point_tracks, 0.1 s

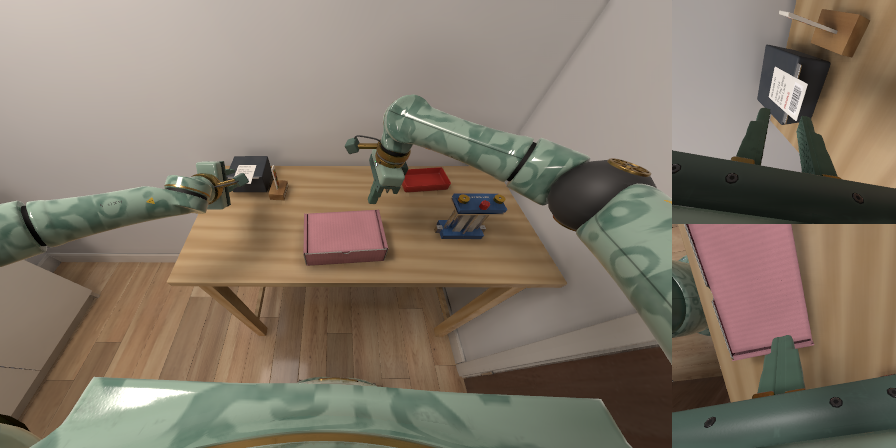R 94 -65 591, -16 60 78, -7 -80 60, 0. L -297 -127 657, -1 -34 94, 0 94 34, 30. Base. Head 2 53. Camera 1409, 0 -60 -80
0: (388.3, 158.6, 0.498)
1: (372.7, 200.3, 0.585)
2: (371.4, 194.5, 0.597)
10: (208.4, 186.2, 0.545)
11: (231.1, 186.8, 0.666)
12: (228.4, 168.9, 0.649)
base: (0.000, 0.000, 0.000)
head: (0.036, 0.925)

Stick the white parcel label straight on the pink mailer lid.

0: (388.2, 158.7, 0.498)
1: (372.7, 200.4, 0.585)
2: (371.3, 194.6, 0.598)
10: (213.2, 196.5, 0.572)
11: (233.8, 190.9, 0.691)
12: (230.5, 174.2, 0.669)
